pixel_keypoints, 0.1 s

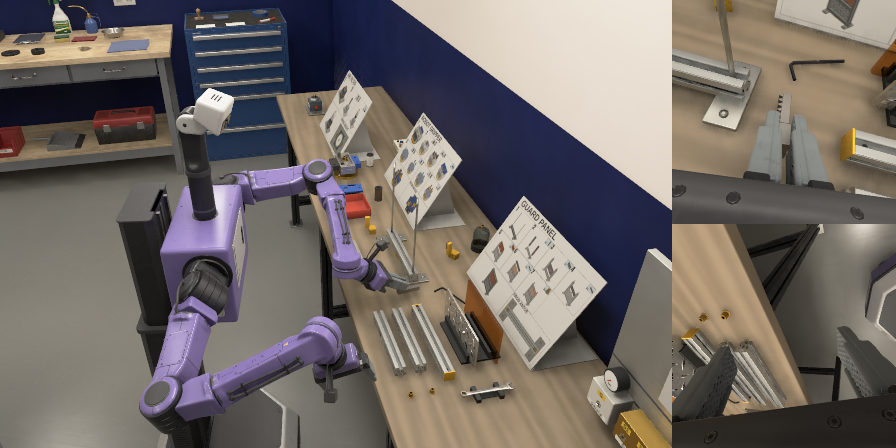R 34 358 1328, 33 59 74, -93 33 15, 94. L 194 177 1718, 79 32 52, 32 51 -80, 11. Base. Camera 1138, -2 -84 -54

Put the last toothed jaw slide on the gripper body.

R497699500537721500491742500 L526544497559565497557559492 B500500500
